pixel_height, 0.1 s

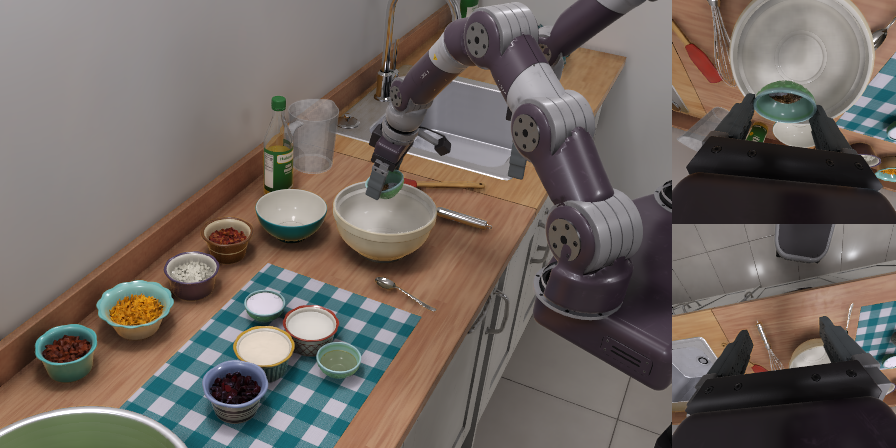R 391 734 1365, 0 100 0, -46 0 -89, 94. L 131 816 1413, -15 96 26, -45 17 -88, 78. Camera 981, 2 55 84, 100 -5 0

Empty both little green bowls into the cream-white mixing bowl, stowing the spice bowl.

R524159247 L382178165500500500492
